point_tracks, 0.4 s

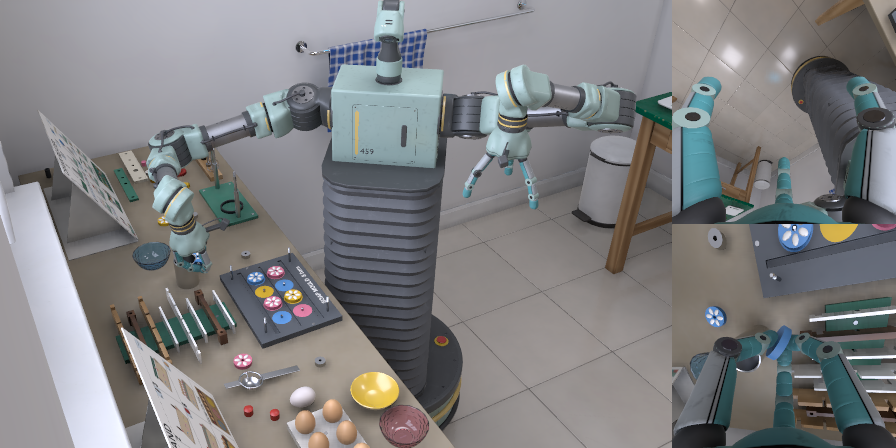R -335 105 1813, 12 67 73, -19 74 -64, 4, tips 0 -16 146, 5 5 145, -5 4 143. L 367 -79 1610, 1 82 57, -98 11 -15, 142, tips 0 82 147, 71 -41 147, -71 -41 147. Base. Camera 1200, -1 -83 -56
0: (186.6, 233.6, 1.725)
1: (201.3, 261.9, 1.821)
2: (198.3, 269.4, 1.806)
3: (0.000, -0.016, 0.146)
4: (0.005, 0.005, 0.145)
5: (-0.005, 0.004, 0.143)
10: (508.9, 138.4, 1.542)
11: (466.8, 190.9, 1.598)
12: (536.9, 183.1, 1.622)
13: (0.000, 0.082, 0.147)
14: (0.071, -0.041, 0.147)
15: (-0.071, -0.041, 0.147)
base: (0.000, 0.000, 0.000)

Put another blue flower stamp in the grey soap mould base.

0: (200.6, 196.8, 1.782)
1: (206.5, 234.6, 1.859)
2: (210.3, 238.2, 1.845)
3: (0.000, -0.003, 0.140)
4: (-0.007, -0.004, 0.136)
5: (0.004, -0.002, 0.137)
10: (509.0, 138.2, 1.542)
11: (467.0, 190.7, 1.598)
12: (537.0, 182.9, 1.622)
